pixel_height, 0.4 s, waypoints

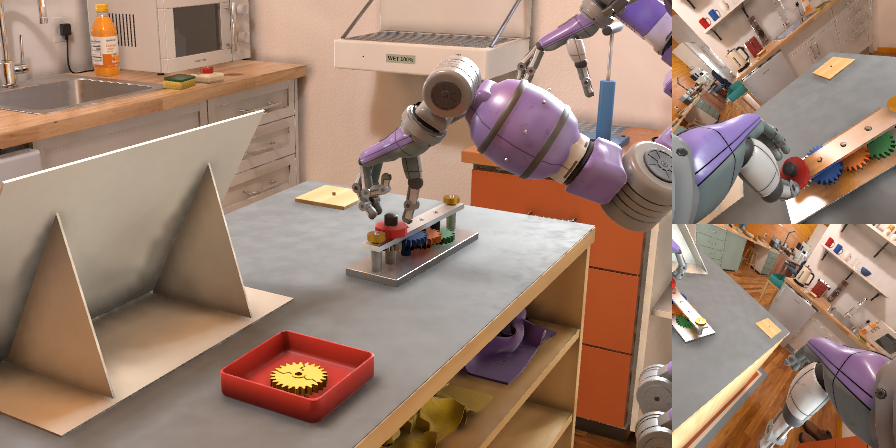R 396 274 1624, 0 100 0, -95 0 32, 96, tips 15 -12 123, 21 106 124, 4 106 125, -13 107 122. L 78 392 1268, 1 100 0, 82 -1 -58, 41, tips 15 -19 125, 24 -76 125, 7 -74 126, -10 -40 61. Base. Camera 489, 0 31 95, 100 1 0

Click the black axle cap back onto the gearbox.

R554088215 L409185139500500500510t500505500i500496500m500495500r500500504
